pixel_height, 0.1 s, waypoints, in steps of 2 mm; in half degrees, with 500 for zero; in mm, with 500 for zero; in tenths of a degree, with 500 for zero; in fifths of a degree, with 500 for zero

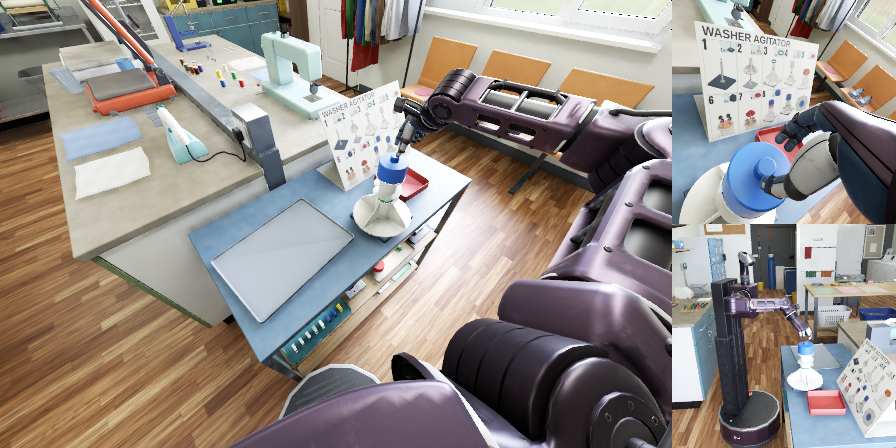R 165 333 518, -26 97 6, 22 0 98, 36, tips 13 15 104, 20 64 105, 5 63 105, -9 34 55, -19 34 49. Base. Head -22 51. Camera 1421, 0 78 62, 100 0 0

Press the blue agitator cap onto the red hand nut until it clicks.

R400146545500500500506t500494500i500506500m500506500r500500501l501499501 B500499500 E503499
